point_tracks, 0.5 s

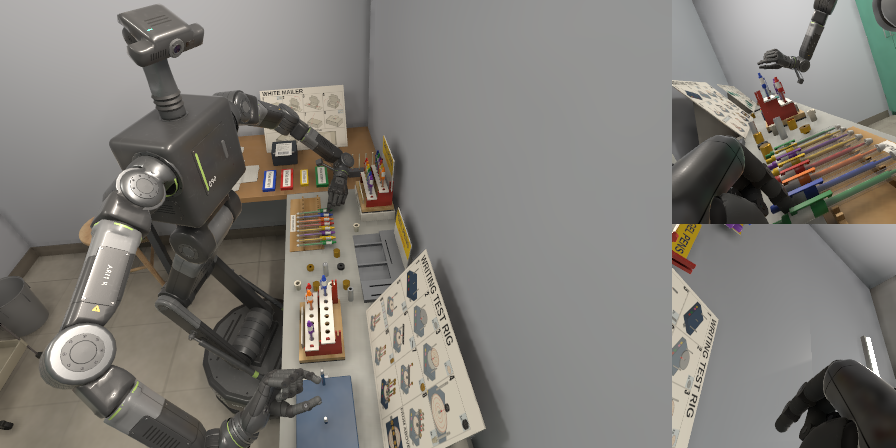R -42 323 679, 98 -12 -17, -5 -92 39, 9, tips 15 30 124, 16 64 125, 6 44 74, -10 41 66, -21 39 60. L -30 -60 1415, -27 95 16, -5 -18 98, 4, tips 15 -32 124, 16 -58 126, 7 -44 73, -10 -40 65, -21 -39 59. Base. Camera 928, -4 -74 -67
0: (255.3, 391.7, 0.700)
1: (313.5, 397.7, 0.674)
2: (313.2, 381.0, 0.685)
3: (0.015, 0.030, 0.124)
4: (0.016, 0.064, 0.125)
5: (0.006, 0.044, 0.074)
6: (-0.010, 0.041, 0.066)
7: (-0.021, 0.039, 0.060)
10: (335.7, 179.5, 1.395)
11: (327.5, 207.8, 1.426)
12: (327.7, 208.6, 1.403)
13: (0.015, -0.032, 0.124)
14: (0.016, -0.058, 0.126)
15: (0.007, -0.044, 0.073)
16: (-0.010, -0.040, 0.065)
17: (-0.021, -0.039, 0.059)
base: (0.000, 0.000, 0.000)

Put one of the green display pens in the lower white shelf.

0: (255.3, 391.6, 0.700)
1: (313.5, 397.6, 0.674)
2: (313.1, 380.8, 0.685)
4: (0.015, 0.065, 0.125)
5: (0.006, 0.044, 0.073)
10: (335.2, 176.5, 1.369)
11: (326.6, 204.4, 1.413)
12: (326.4, 205.6, 1.392)
13: (0.016, -0.033, 0.124)
14: (0.016, -0.056, 0.126)
